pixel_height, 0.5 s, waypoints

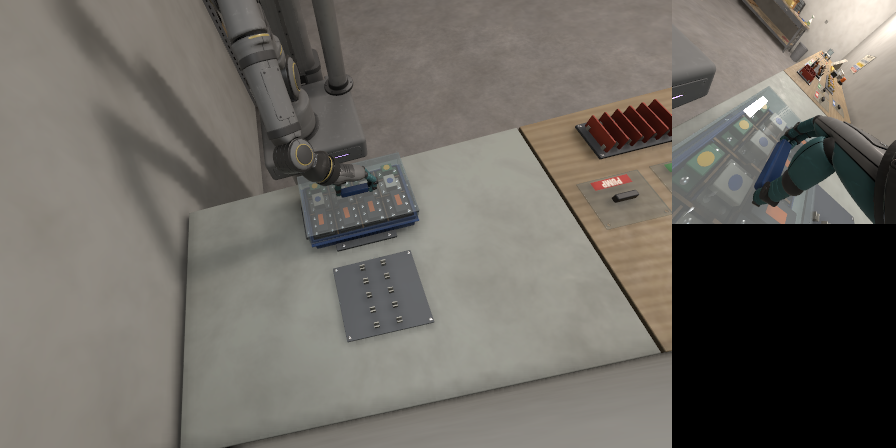R -64 663 446, -2 100 4, 99 1 17, 66, tips 12 -2 105, 18 75 106, 4 76 105. Base. Camera 773, -15 87 46, 99 17 0

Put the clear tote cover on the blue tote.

R354190100496500497485t501514501i498488500m500495500 B500500500
